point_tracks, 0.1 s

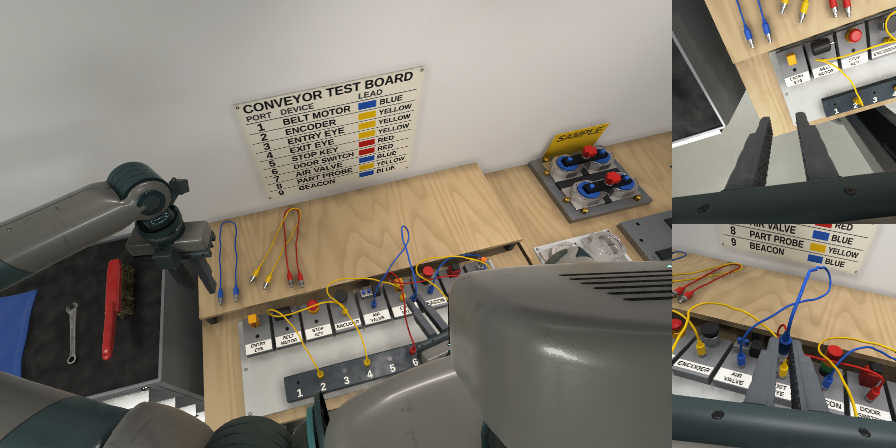R 190 188 859, -32 -47 82, 92 -35 16, 14. L -270 126 719, 7 67 74, 100 -9 -2, 30. Base. Camera 1861, -6 -54 -84
0: (442.6, 338.6, 0.760)
1: (407.9, 304.4, 0.856)
2: (420.3, 299.0, 0.861)
10: (176.5, 248.5, 0.631)
11: (212.6, 284.5, 0.719)
12: (188.2, 286.6, 0.720)
base: (0.000, 0.000, 0.000)

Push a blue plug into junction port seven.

0: (458.5, 363.0, 0.754)
1: (425.2, 323.0, 0.849)
2: (432.9, 319.8, 0.852)
10: (176.7, 248.5, 0.630)
11: (212.8, 284.6, 0.718)
12: (188.3, 286.6, 0.719)
